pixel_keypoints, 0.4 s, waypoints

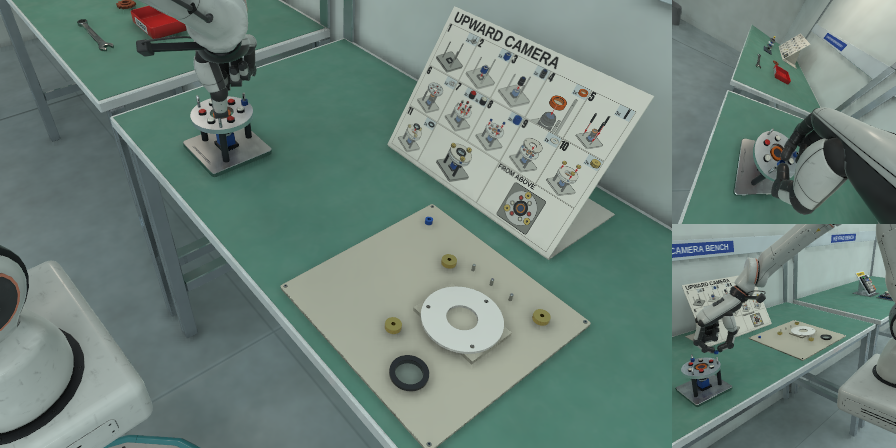R -219 -221 1113, -1 68 73, -19 -72 67, 0, tips 24 51 154, 27 79 157, 9 62 97, -14 58 87, -31 57 79. Camera 720, 0 -73 -68

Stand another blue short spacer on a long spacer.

R375245505384335504384323507t501503499i500497499m500500500r500500500l501500500
